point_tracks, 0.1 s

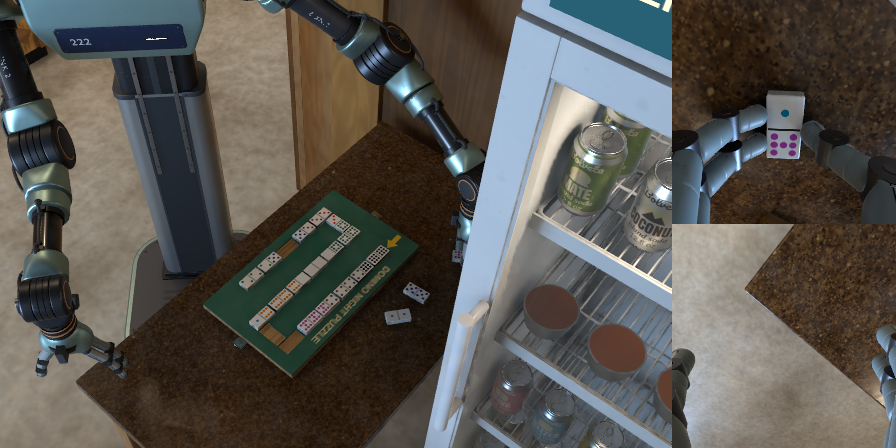R -469 266 1439, 0 63 78, 100 -5 4, 126, tips 0 -75 146, 12 74 147, -12 74 147. L 283 64 1716, 0 63 78, -12 77 -62, 23, tips 0 21 146, 12 -20 147, -12 -19 147. Base. Camera 1398, 0 -63 -78
0: (63.7, 333.8, 1.345)
1: (41.3, 369.6, 1.436)
2: (121.3, 364.8, 1.442)
3: (0.000, -0.075, 0.146)
4: (0.012, 0.074, 0.147)
5: (-0.012, 0.074, 0.147)
10: (471.0, 217.8, 1.623)
11: (463.4, 260.1, 1.703)
12: (463.8, 244.5, 1.730)
13: (0.000, 0.021, 0.146)
14: (0.012, -0.020, 0.147)
15: (-0.012, -0.019, 0.147)
base: (0.000, 0.000, 0.000)

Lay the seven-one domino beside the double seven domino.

0: (63.6, 333.9, 1.345)
1: (41.3, 369.7, 1.436)
2: (121.2, 364.9, 1.442)
10: (471.0, 217.8, 1.623)
11: (463.5, 257.6, 1.707)
12: (463.7, 247.0, 1.725)
13: (0.000, 0.016, 0.144)
14: (0.012, -0.017, 0.146)
15: (-0.012, -0.016, 0.145)
base: (0.000, 0.000, -0.001)
